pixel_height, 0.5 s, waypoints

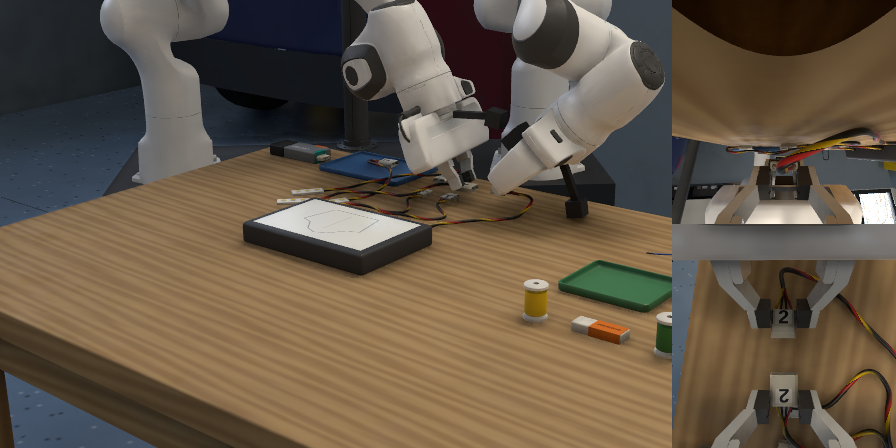R 176 484 1632, 35 91 -23, -55 0 -83, 23. L 238 483 1591, -60 69 40, -55 0 -83, 20. Camera 520, -1 32 95, 100 3 0

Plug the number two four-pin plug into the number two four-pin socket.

R479178039499503499477 L505182037500500500480
